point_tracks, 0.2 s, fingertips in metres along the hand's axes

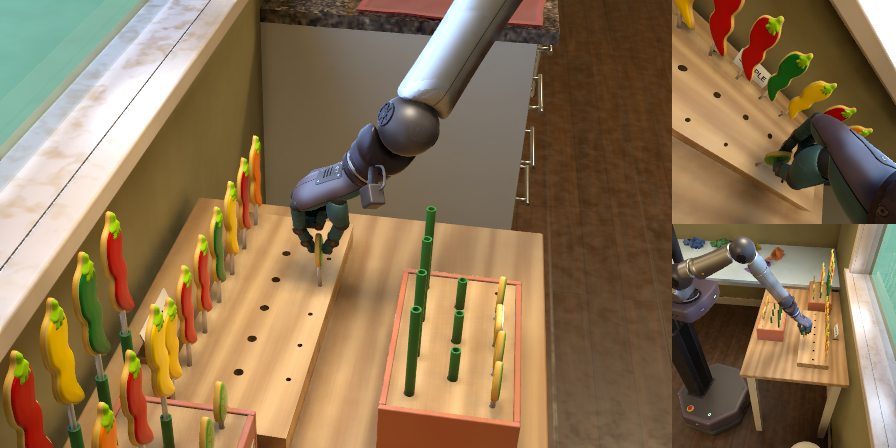R -23 29 1317, 0 76 66, -98 -12 15, 0, tips 15 37 124, 16 56 125, 7 44 70, -10 40 62, -22 39 56. Base. Camera 863, 2 -83 -56
0: (316.9, 176.2, 1.239)
1: (325.4, 245.0, 1.316)
2: (311.4, 243.1, 1.319)
3 thumb: (0.015, 0.037, 0.124)
4 index: (0.016, 0.056, 0.125)
5 middle: (0.007, 0.044, 0.070)
6 ring: (-0.010, 0.040, 0.062)
7 little: (-0.022, 0.039, 0.056)
base: (0.000, 0.000, 0.000)

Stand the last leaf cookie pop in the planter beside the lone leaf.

0: (318.3, 142.7, 1.210)
1: (327.0, 215.1, 1.287)
2: (312.5, 213.3, 1.290)
3 thumb: (0.016, 0.042, 0.122)
4 index: (0.017, 0.051, 0.124)
5 middle: (0.007, 0.044, 0.068)
6 ring: (-0.010, 0.041, 0.061)
7 little: (-0.021, 0.040, 0.055)
